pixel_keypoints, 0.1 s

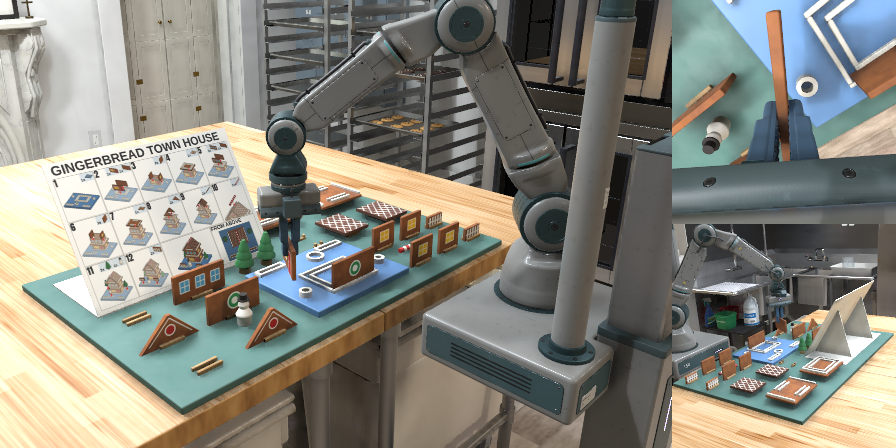R -87 46 1280, 0 93 37, 97 -8 22, 8. Base. Camera 1547, 0 -93 -37

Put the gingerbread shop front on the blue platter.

R464441531456527534473529526 B500500500
